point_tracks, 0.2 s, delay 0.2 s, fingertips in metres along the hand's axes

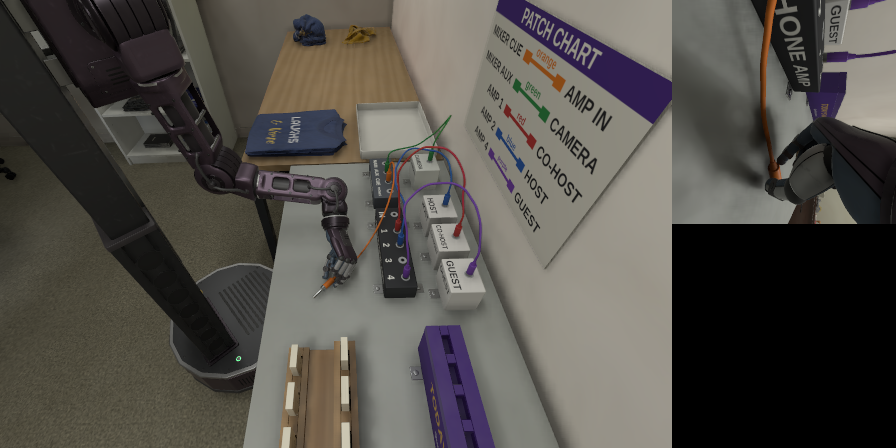R -10 128 728, -46 87 17, 73 48 -49, 11, tips 13 22 105, 13 54 106, 5 37 63, -9 34 55, -18 33 50. Base. Camera 630, -4 -69 -72
0: (354.9, 233.3, 0.707)
1: (326.1, 274.3, 0.735)
2: (335.7, 281.8, 0.720)
3 thumb: (0.013, 0.022, 0.105)
4 index: (0.013, 0.054, 0.106)
5 middle: (0.005, 0.037, 0.063)
6 ring: (-0.009, 0.034, 0.055)
7 little: (-0.018, 0.033, 0.050)
base: (0.000, 0.000, 0.000)

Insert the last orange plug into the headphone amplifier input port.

0: (354.4, 234.4, 0.710)
1: (327.6, 276.6, 0.735)
2: (333.7, 281.4, 0.725)
3 thumb: (0.013, 0.029, 0.105)
4 index: (0.014, 0.045, 0.106)
5 middle: (0.005, 0.037, 0.062)
